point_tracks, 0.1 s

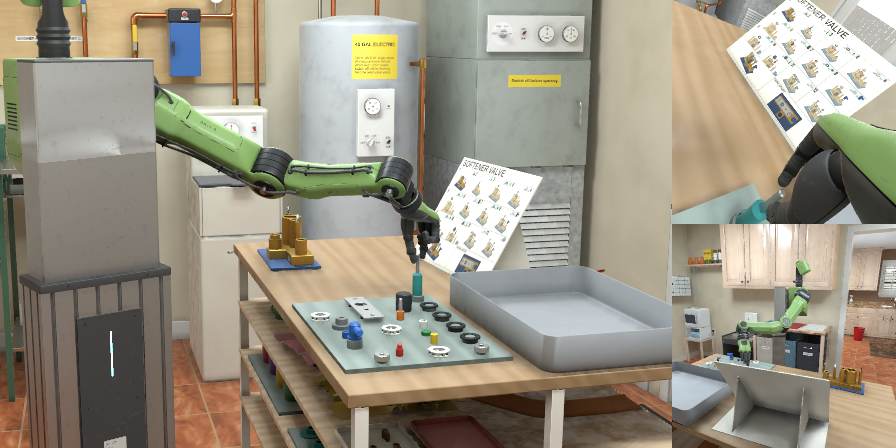R 182 68 2191, 5 97 24, 60 -22 77, 10, tips 15 29 125, 15 64 125, 6 44 74, -10 40 66. Base. Camera 1401, 0 -98 -18
0: (415.9, 200.7, 2.162)
1: (413.6, 255.3, 2.180)
2: (420.9, 252.0, 2.202)
3: (0.015, 0.029, 0.125)
4: (0.015, 0.064, 0.125)
5: (0.006, 0.044, 0.074)
6: (-0.010, 0.040, 0.066)
base: (0.000, 0.000, 0.000)

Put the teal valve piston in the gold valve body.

0: (416.0, 201.7, 2.162)
1: (413.7, 256.3, 2.180)
2: (421.1, 253.0, 2.203)
3: (0.014, 0.029, 0.125)
4: (0.015, 0.064, 0.126)
6: (-0.010, 0.040, 0.067)
